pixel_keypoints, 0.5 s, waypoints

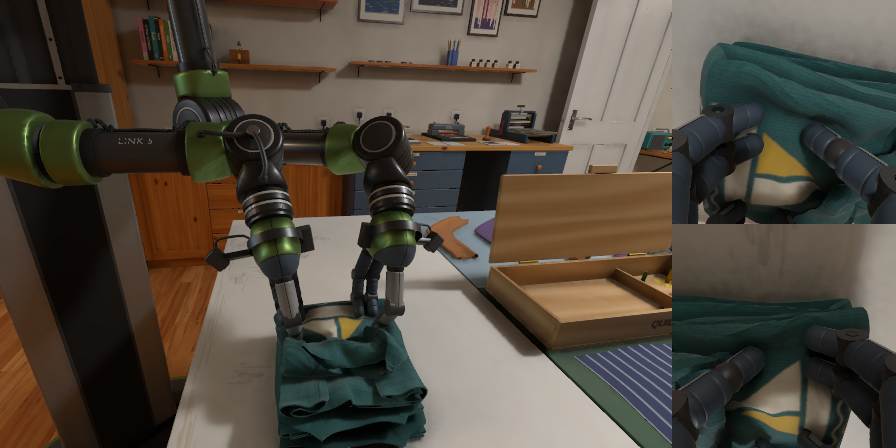R -58 135 451, 14 93 34, -24 -31 92, 25, tips 0 -21 145, 12 22 146, -12 20 147. L 51 129 468, -17 95 25, 28 29 -91, 25, tips 0 21 146, 12 -21 147, -12 -20 147. Base. Camera 362, 3 -93 -37

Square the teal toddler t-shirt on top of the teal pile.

R440531488461675460455632507t500491501i500514501m500512500 L556520483547662462528623504t500509500i500486500m500491500 B500500500
